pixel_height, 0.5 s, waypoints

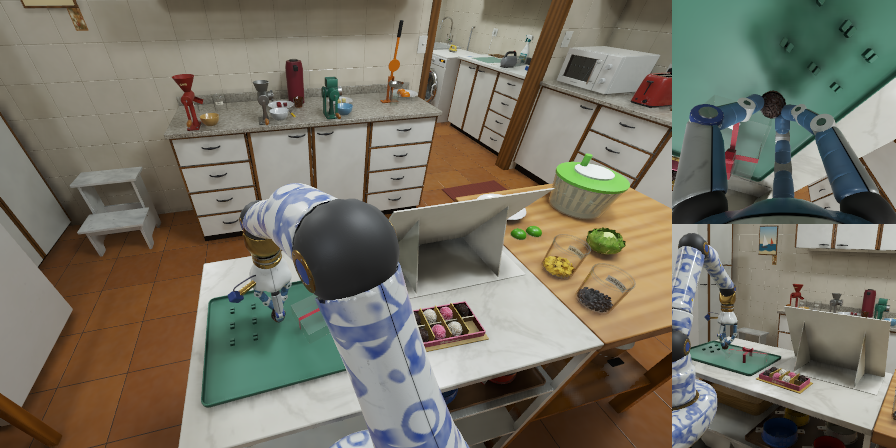R -142 591 456, 0 100 1, -37 -1 93, 14, tips 0 -34 146, 5 2 147, -6 1 147. Base. Camera 651, 0 61 79, 100 0 0

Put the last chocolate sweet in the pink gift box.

R308296100500500500507t500514496i478488484m520490486 B500500500
